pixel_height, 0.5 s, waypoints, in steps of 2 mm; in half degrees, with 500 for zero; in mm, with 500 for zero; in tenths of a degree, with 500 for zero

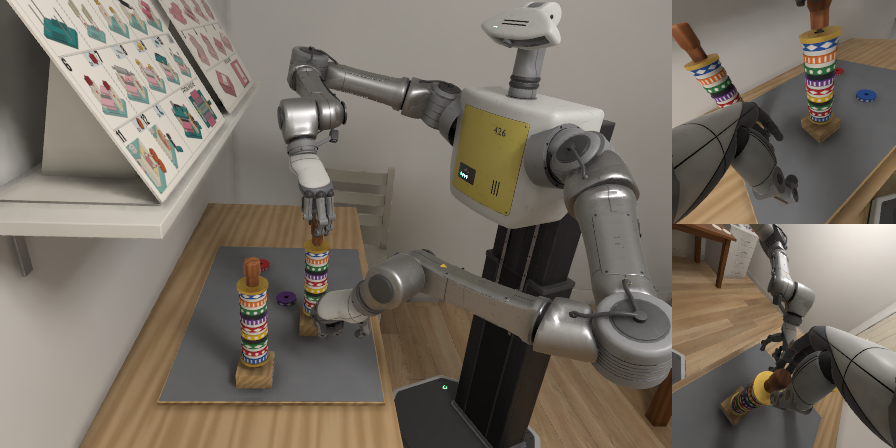R -20 428 879, -1 100 0, 37 1 -93, 35, tips 14 25 135, 26 76 135, 6 76 136, -11 43 71. L 38 604 752, 12 94 32, 97 -4 -24, 38, tips 13 -13 128, 16 -89 130, 7 -47 80, -11 -44 71. Base. Camera 1569, 2 44 90, 100 -5 0

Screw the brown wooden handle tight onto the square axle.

R317223571501380499501t500500500r500500500 L339329482500500500501t500501501m500500500r500500500 B500500500
